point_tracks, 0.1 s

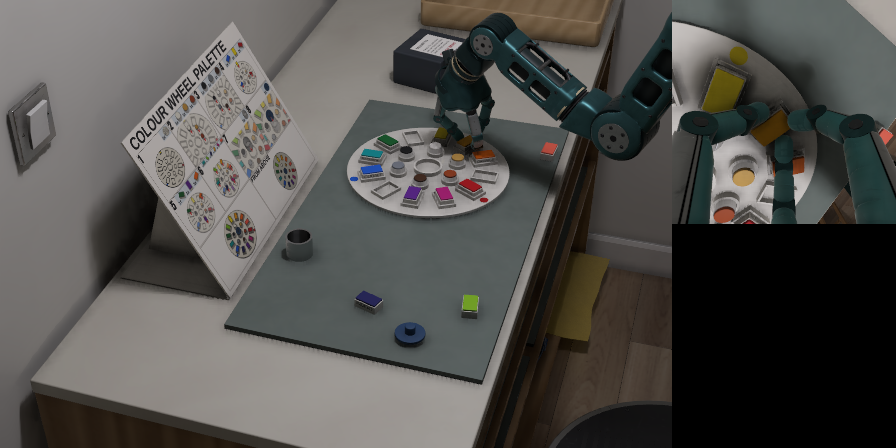R 251 -164 2064, 23 67 71, 92 8 -38, 23, tips 0 -24 152, 11 7 147, -19 11 151. Base. Camera 1121, -3 -81 -58
0: (461.5, 84.6, 1.979)
1: (459.7, 133.4, 2.072)
2: (482.5, 134.6, 2.056)
3: (0.000, -0.024, 0.152)
4: (0.011, 0.007, 0.147)
5: (-0.019, 0.011, 0.151)
base: (0.000, 0.000, 0.000)

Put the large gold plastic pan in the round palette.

0: (461.8, 79.1, 1.973)
1: (456.4, 128.1, 2.068)
2: (486.3, 129.7, 2.047)
3: (0.000, -0.029, 0.153)
4: (0.021, 0.013, 0.151)
5: (-0.024, 0.015, 0.152)
